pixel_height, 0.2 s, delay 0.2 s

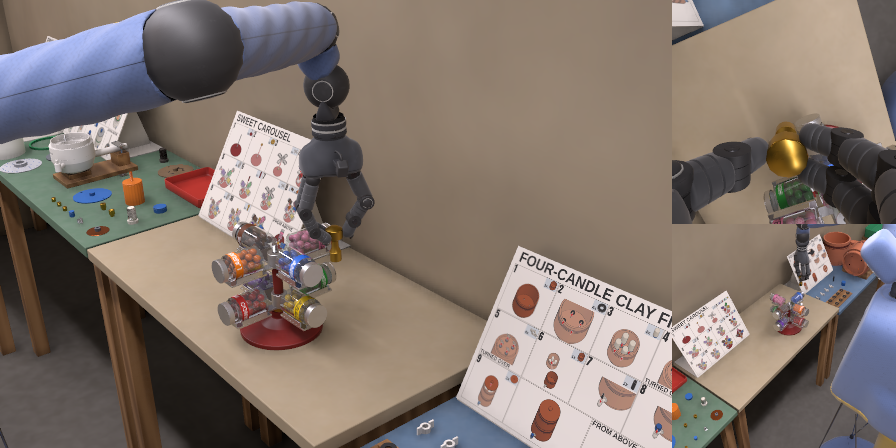R -31 630 1377, 1 100 0, -98 1 -20, 21, tips 0 -23 176, 15 21 178, -15 21 178. Base. Camera 899, -2 41 91, 100 5 0

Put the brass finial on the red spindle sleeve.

R296197305500475500485t500511496i500492497m500492497 B500500500
